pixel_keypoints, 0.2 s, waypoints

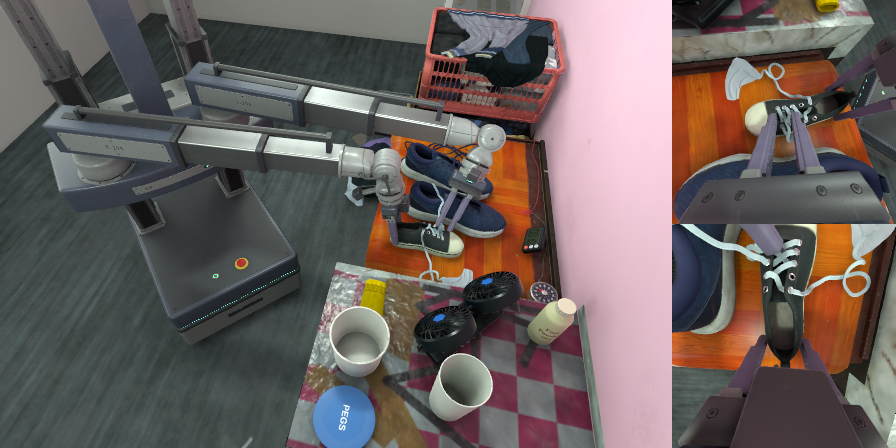R 163 21 1088, 21 64 74, -25 77 -59, 49. L 283 1 1048, -36 87 34, -91 -41 8, 21. Camera 912, -1 -61 -80

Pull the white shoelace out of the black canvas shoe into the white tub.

R555465500560498498557523503 L626446496599503505611510505
